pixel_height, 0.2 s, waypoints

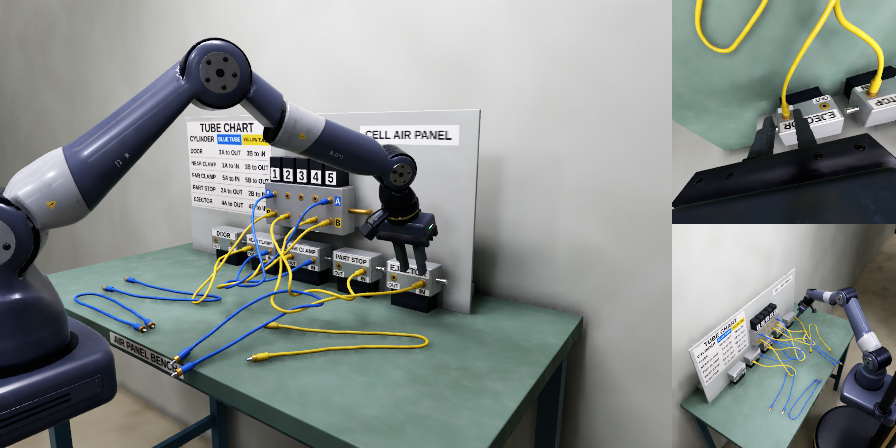R 153 278 946, 24 92 32, -80 0 60, 28. Base. Camera 390, 0 20 98, 100 1 0

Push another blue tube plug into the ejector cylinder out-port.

R412264116500500500500 B500500500
